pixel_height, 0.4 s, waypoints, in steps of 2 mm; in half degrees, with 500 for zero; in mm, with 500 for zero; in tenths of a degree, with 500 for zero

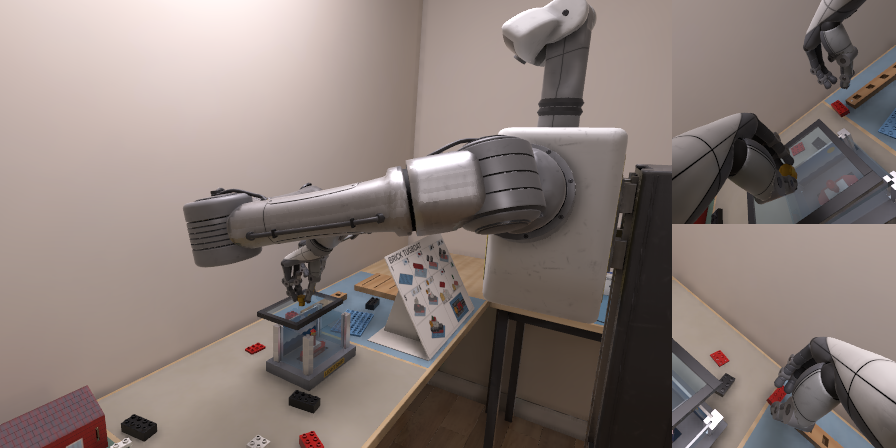R -60 395 1154, 2 99 -11, -91 6 41, 20, tips 16 33 134, 25 68 136, 7 69 135, -11 43 71. L -74 389 960, 0 100 -1, 81 -1 -59, 15, tips 16 -34 135, 24 -65 136, 6 -66 137, -11 -41 64. Base. Camera 1387, 0 21 98, 100 -2 0

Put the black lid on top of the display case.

R312271496t500501500i500500500m500500500r500500500 L312299488501499500485t503485496i499509497m500506498r500500500 B500500500
